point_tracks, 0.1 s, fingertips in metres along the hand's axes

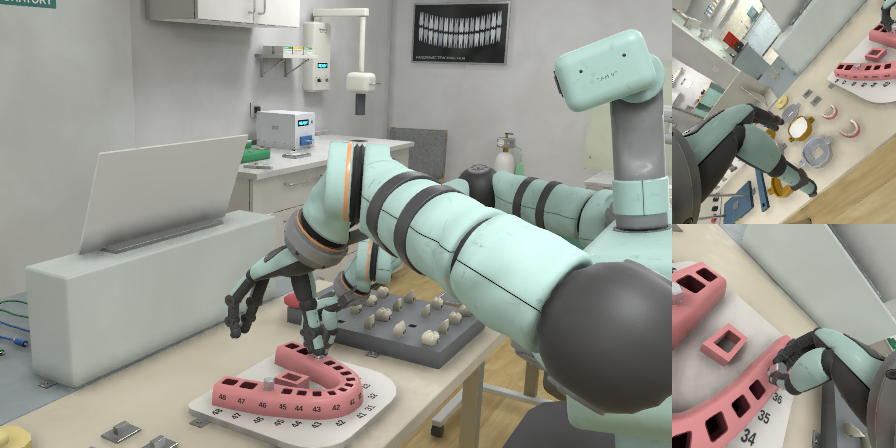R -29 217 1238, -4 98 19, -80 -15 58, 9, tips 12 29 104, 20 51 105, 5 51 104. L -61 119 752, -2 97 23, 86 14 -50, 81, tips 13 10 103, 18 -89 104, 3 -90 105. Base. Camera 556, 2 -97 -23
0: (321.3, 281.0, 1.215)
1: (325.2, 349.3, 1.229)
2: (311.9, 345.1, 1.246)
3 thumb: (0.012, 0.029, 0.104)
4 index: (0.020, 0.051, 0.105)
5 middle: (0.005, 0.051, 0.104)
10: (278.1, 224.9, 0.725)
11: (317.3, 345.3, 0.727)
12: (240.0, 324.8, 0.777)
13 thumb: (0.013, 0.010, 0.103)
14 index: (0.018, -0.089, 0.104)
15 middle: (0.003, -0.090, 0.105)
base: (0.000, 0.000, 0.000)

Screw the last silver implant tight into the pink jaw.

0: (320.0, 280.6, 1.213)
1: (320.9, 349.3, 1.225)
2: (313.6, 343.9, 1.249)
3 thumb: (0.011, 0.029, 0.104)
4 index: (0.021, 0.051, 0.105)
5 middle: (0.004, 0.051, 0.104)
10: (277.2, 225.3, 0.724)
11: (316.5, 345.8, 0.727)
12: (239.2, 325.2, 0.777)
